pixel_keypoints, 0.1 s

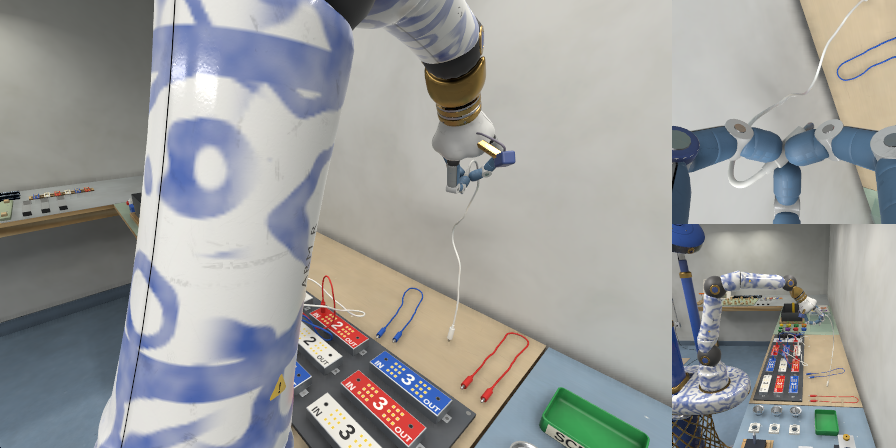R 237 -79 584, 38 56 74, -92 17 35, 8, tips 0 -10 132, 9 5 129, -13 10 132. Base. Camera 538, 1 -93 -37

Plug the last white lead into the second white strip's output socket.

R601408545622474527611477526t500503498i500500501m503497498 B500500500
